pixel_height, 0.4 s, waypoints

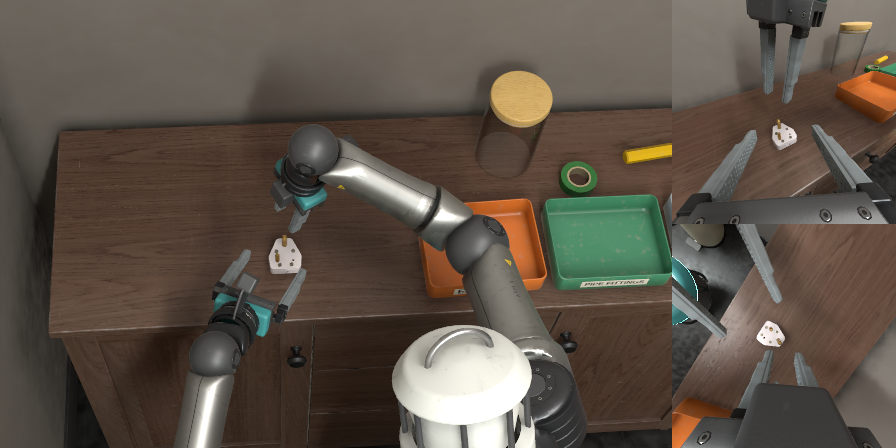R -14 1510 854, -15 98 10, -54 -17 82, 30. L -36 1533 774, 32 45 83, 94 -2 -35, 80. Camera 1631, 4 87 49, 100 -4 0

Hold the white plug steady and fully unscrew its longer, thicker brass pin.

R287225091486534485500 L280266065498492503500
